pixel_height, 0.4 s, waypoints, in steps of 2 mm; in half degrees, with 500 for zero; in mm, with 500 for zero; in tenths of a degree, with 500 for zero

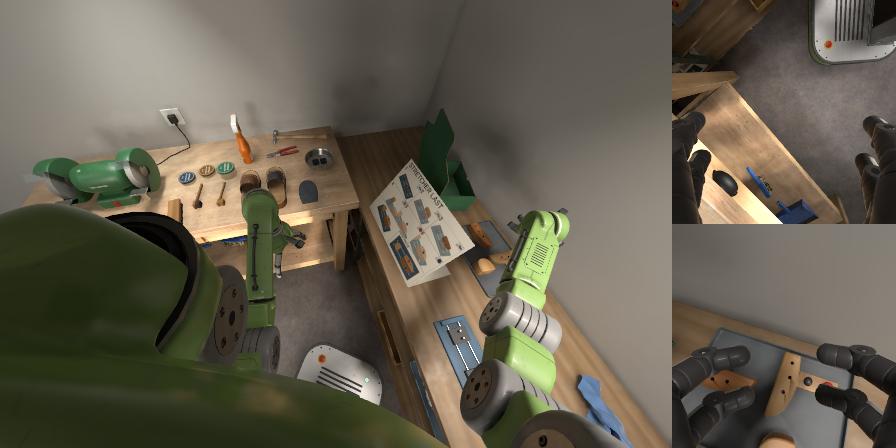R 683 668 408, 58 73 35, 54 -3 -84, 49, tips 18 -32 131, 18 32 132, -18 33 131, -18 -32 131. L -160 663 334, 7 100 2, -45 5 -89, 126, tips 18 74 147, 18 -74 147, -18 -74 147, -18 74 147. Base. Camera 1672, 0 83 56, 100 0 0

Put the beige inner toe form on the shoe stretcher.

R529237487506511498499t500500500i500500500m500499500r500500501 L286252505500500500500 B500500501
